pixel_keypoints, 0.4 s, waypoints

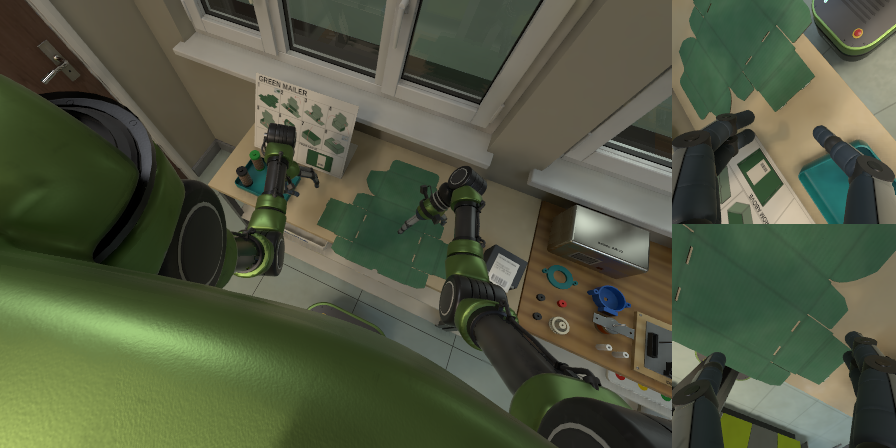R 292 4 945, 3 42 91, 96 -25 9, 126, tips 0 -75 146, 12 74 147, -12 74 147. L -108 -127 981, 47 37 80, -85 44 29, 64, tips 0 41 146, 12 -40 147, -12 -40 147. Base. Camera 1014, 0 -39 -92

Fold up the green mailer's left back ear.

R584466489553488502596500474 L482396519498432502511425484t500490499i500508499m500508499 B500500500
